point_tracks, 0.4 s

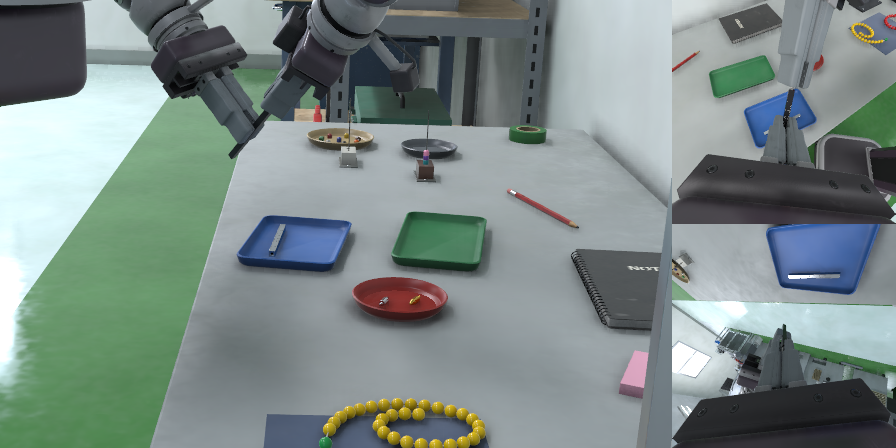R -63 -136 1173, -50 49 72, -20 74 -64, 5. L -103 -111 1222, 58 80 -16, -65 34 -68, 6. Camera 1201, 3 -95 -30
0: (331.3, 31.4, 1.088)
1: (279.8, 91.5, 1.181)
2: (274.5, 106.6, 1.165)
10: (186.6, 44.8, 1.241)
11: (237.3, 129.0, 1.213)
12: (253.3, 122.7, 1.231)

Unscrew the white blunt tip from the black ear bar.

0: (330.6, 30.9, 1.087)
1: (271.9, 91.9, 1.175)
2: (282.4, 106.1, 1.172)
10: (186.6, 44.8, 1.241)
11: (239.0, 128.3, 1.215)
12: (251.4, 123.5, 1.229)
